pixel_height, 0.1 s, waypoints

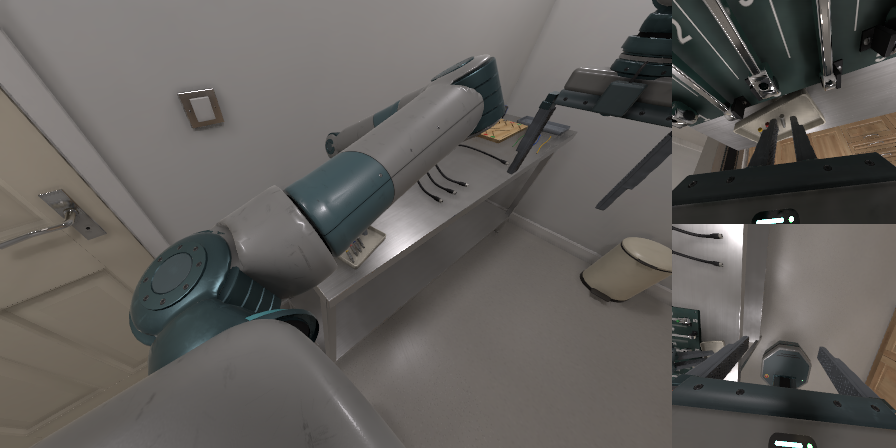R 395 223 345, 0 100 0, 59 0 -81, 128. L 68 485 475, 22 82 -53, 92 0 38, 24. Camera 517, 0 69 73, 100 0 0

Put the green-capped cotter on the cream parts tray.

R555181294500500500500 L358228045500500500500
